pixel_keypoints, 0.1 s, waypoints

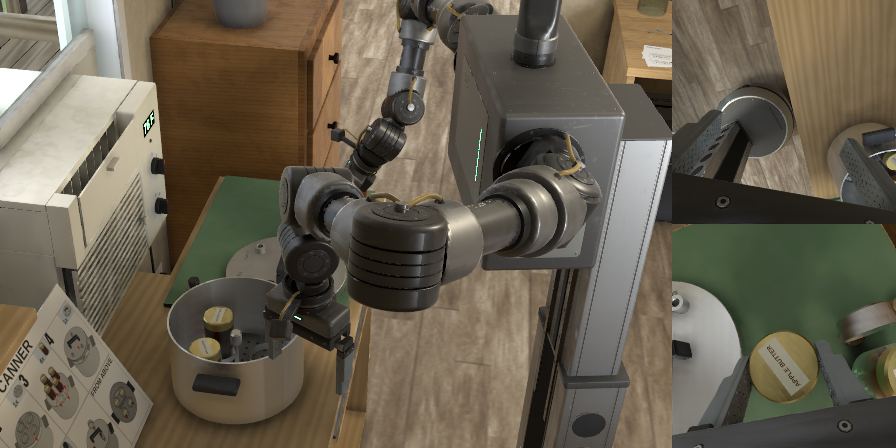R -11 -58 2260, -55 59 59, 29 -53 79, 57. L -39 201 1413, -2 82 57, -80 -35 48, 110. Base. Camera 1334, 2 -83 -56

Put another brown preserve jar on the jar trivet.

R512377497478438499487416495 L472612500437683500508741500 B500500500
